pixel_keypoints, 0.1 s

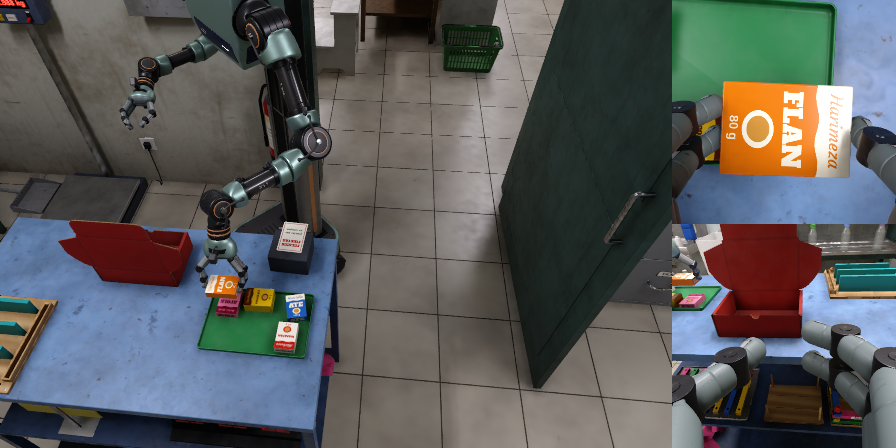R -660 -332 1620, 0 88 -47, -100 1 2, 24, tips 0 -21 146, 12 20 147, -12 20 147. L -311 167 1354, -2 92 40, -100 -6 8, 80, tips 0 51 145, 12 -47 147, -12 -47 147. Base. Camera 1248, -2 -64 -77

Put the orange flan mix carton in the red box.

R307307500305349500295349500t500500500i500501500m500501500 L379504519368561519397564520t500492500i500506500m500506500 B500500500
